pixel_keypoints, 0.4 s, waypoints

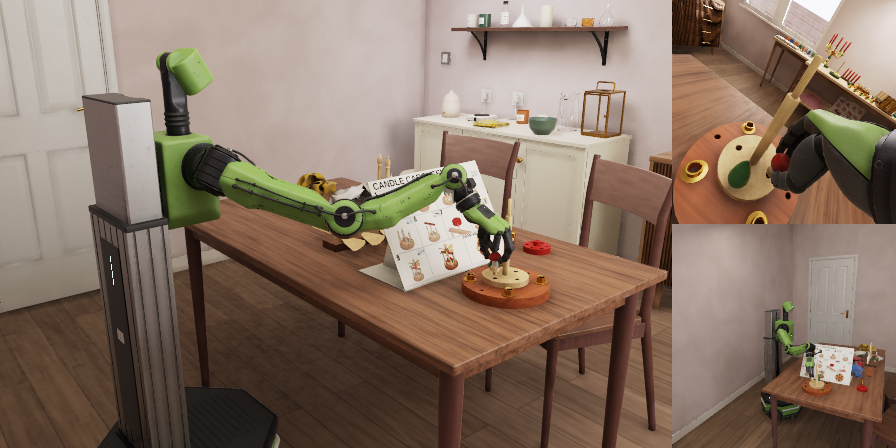R 399 79 1625, 12 93 35, 73 15 -66, 25, tips 15 25 124, 24 65 126, 6 66 125, -10 43 55. Base. Camera 672, -2 -95 -30

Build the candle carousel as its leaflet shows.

R656482500652546497663550503t501510498i499495499m500496498r500499500 B500500500
